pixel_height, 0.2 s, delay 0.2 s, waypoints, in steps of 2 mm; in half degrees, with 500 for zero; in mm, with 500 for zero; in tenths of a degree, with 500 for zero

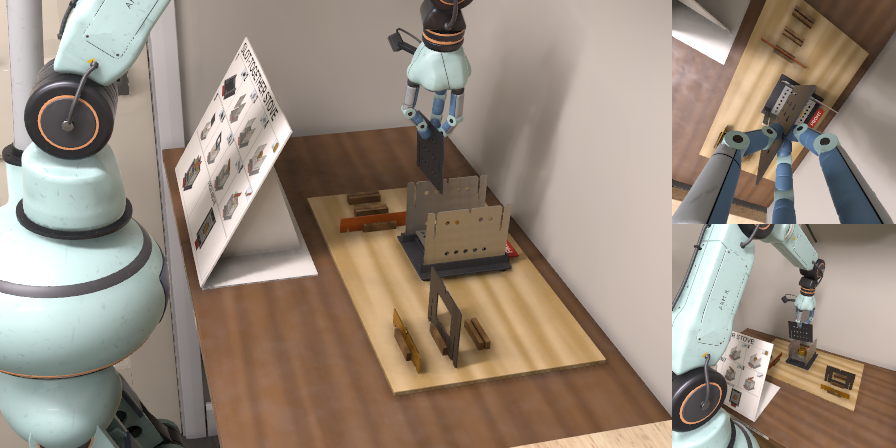R 157 628 1347, -2 99 14, 97 -2 24, 0, tips 0 -9 147, 5 4 147, -6 4 146. Base. Camera 1697, 1 51 86, 100 -1 0

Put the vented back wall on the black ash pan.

R429141522500499502506t500515492i482488487m516490488 B500500500
